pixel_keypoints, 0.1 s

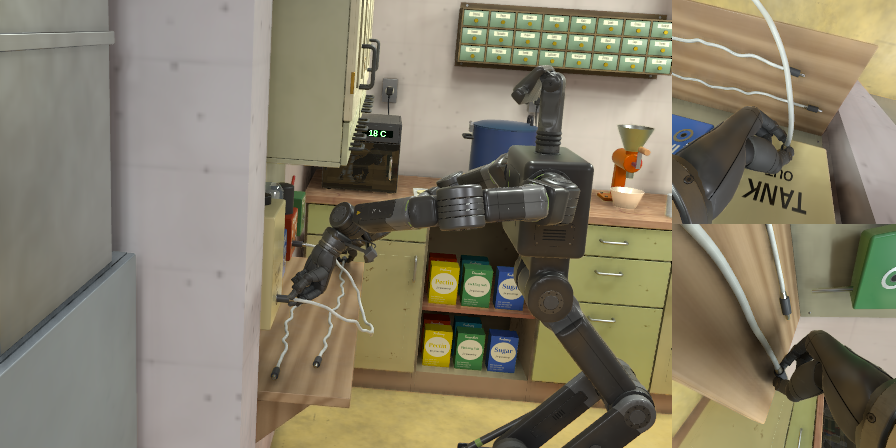R 27 120 2597, 1 54 84, -99 -8 6, 5, tips 15 33 124, 16 60 126, 7 45 62, -10 43 56, -22 42 51. L -100 168 1767, -74 47 -48, -3 -73 -68, 0, tips 18 -41 123, 18 -61 127, 7 -45 63, -10 -43 56, -22 -42 51. Base. Camera 794, 6 -97 -25

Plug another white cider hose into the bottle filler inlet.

R507524500508552500504551500t501515495i502486495m500500500r500500500l500500500 L496571501458604500457612500t500485494i502525490m500500500r500500500l501501500 B500500500
